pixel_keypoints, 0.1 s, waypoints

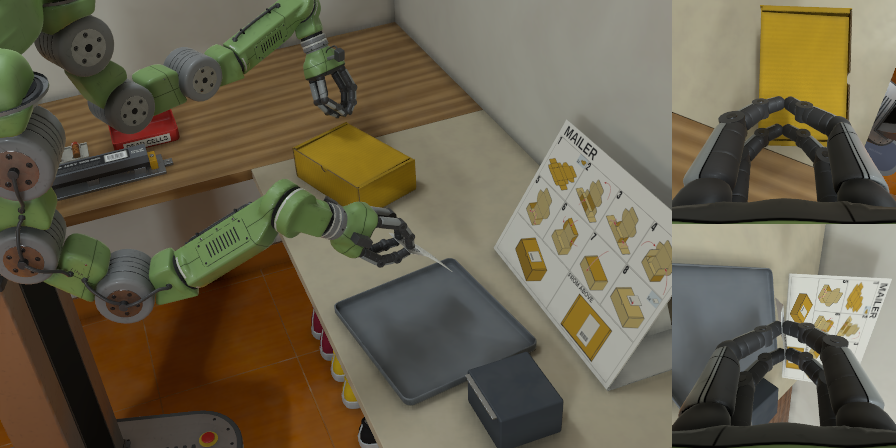R 115 34 1562, 76 23 60, 47 -84 -28, 0, tips 18 -7 145, 18 5 145, -18 7 146, -18 -5 146. L 13 -259 2022, 38 90 21, -78 43 -45, 0, tips 19 6 146, 18 -7 146, -18 -8 146, -18 5 146. Base. Camera 1134, -10 -80 -59

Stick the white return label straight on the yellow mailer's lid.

R504468540549497540555483540t500506497i500488494m500489495r500510496 L485256500501332500508328500t500497499i500504499m500504499r500497499 B500500500
